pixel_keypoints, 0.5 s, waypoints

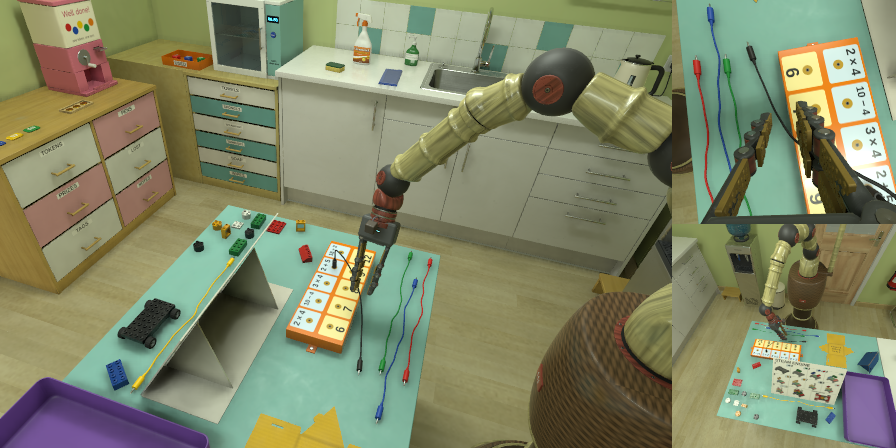R 72 156 1077, -25 95 20, -90 -30 31, 30. Base. Camera 887, 6 -80 -60

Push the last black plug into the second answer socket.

R531621333537677392515674379
